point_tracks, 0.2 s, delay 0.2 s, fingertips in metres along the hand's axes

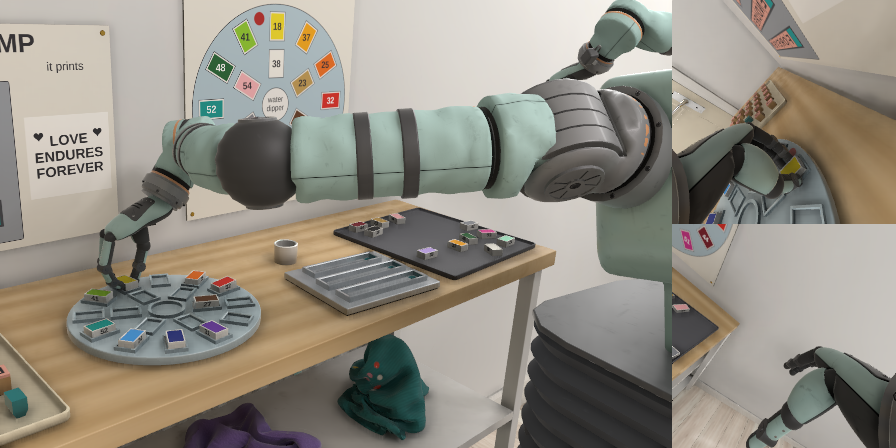R 424 -203 1301, -5 95 31, -54 -29 79, 81, tips 13 -10 103, 18 89 104, 3 90 105. L -286 73 922, -8 96 28, 66 -16 73, 15, tips 13 -26 105, 17 -53 105, 4 -53 105. Base. Camera 1199, 5 -95 -31
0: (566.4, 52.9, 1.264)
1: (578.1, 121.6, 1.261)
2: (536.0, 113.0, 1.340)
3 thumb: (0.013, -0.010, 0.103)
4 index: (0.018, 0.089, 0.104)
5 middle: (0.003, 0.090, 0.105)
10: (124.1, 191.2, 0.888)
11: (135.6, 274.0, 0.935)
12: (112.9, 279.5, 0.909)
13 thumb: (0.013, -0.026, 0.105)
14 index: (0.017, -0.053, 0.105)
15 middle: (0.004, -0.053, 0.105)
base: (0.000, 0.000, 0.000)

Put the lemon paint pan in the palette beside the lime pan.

0: (566.1, 52.8, 1.264)
1: (577.8, 121.5, 1.261)
2: (535.7, 112.9, 1.340)
10: (124.0, 191.9, 0.889)
11: (137.6, 274.0, 0.938)
12: (111.1, 280.6, 0.908)
13 thumb: (0.013, -0.023, 0.105)
14 index: (0.017, -0.056, 0.105)
15 middle: (0.004, -0.057, 0.105)
